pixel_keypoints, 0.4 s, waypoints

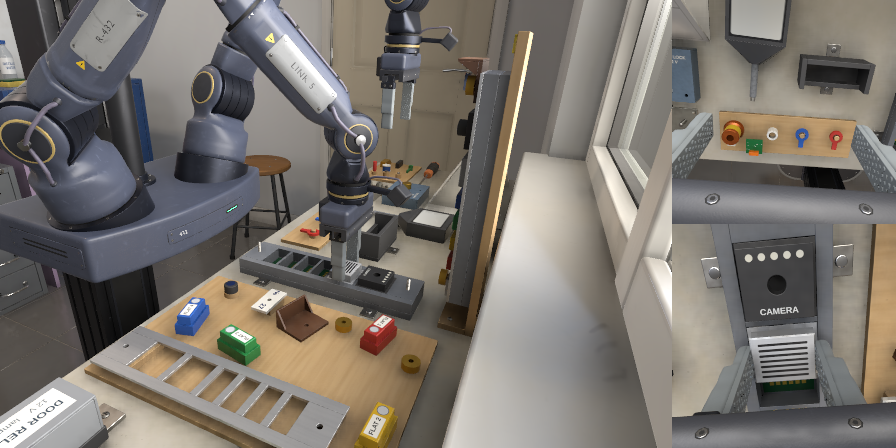R 17 70 724, -2 92 40, -42 36 -83, 47. L 122 -214 862, -3 92 40, -43 35 -83, 110. Base. Camera 1149, 3 -92 -40

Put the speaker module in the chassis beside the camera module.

R511462500517546508498578491 L565245500549348500569334500
